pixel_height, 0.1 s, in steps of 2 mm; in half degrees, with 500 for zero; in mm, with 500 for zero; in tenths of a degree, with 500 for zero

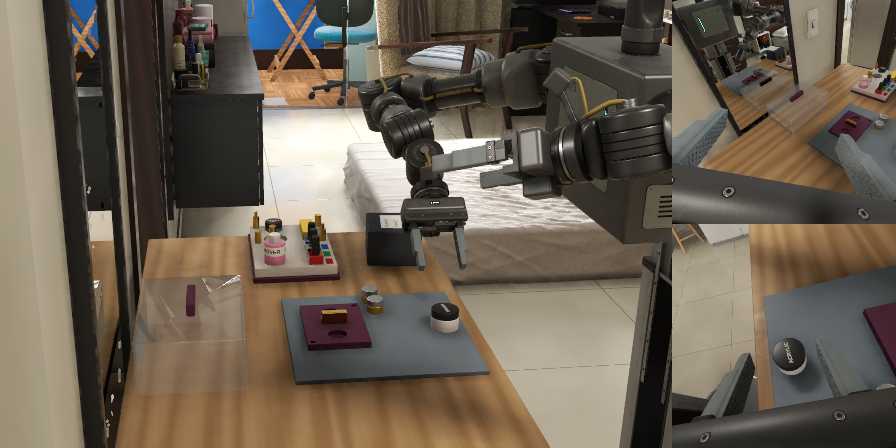R 190 621 1517, 10 62 -78, -99 0 -13, 63. L 163 333 1102, -80 32 50, 59 38 71, 110. Base. Camera 1577, 0 34 94, 100 -1 0

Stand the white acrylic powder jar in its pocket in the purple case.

R442272470 L466171622 B500500500
